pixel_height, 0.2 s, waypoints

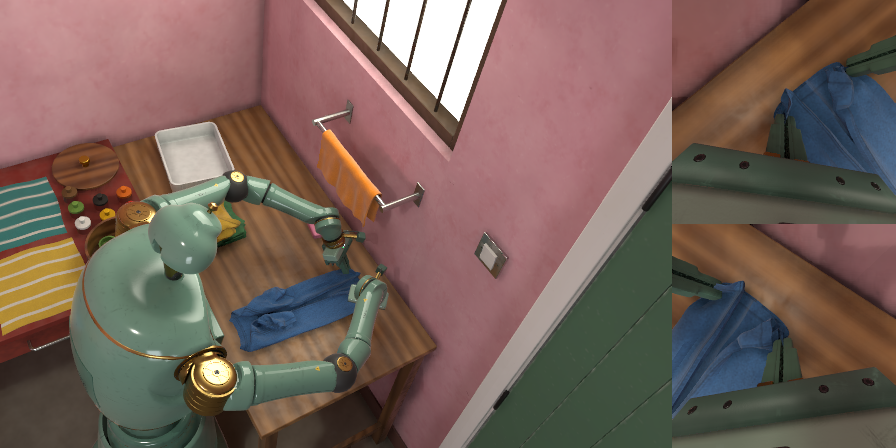R 286 1653 1058, 9 90 42, 98 0 -20, 2. L 227 1652 1173, 39 91 -16, -38 0 -92, 3. Base. Camera 1672, 9 77 63, 99 -12 0

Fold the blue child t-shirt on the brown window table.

R362301028499501503498 L341267030499499502498 B500500500
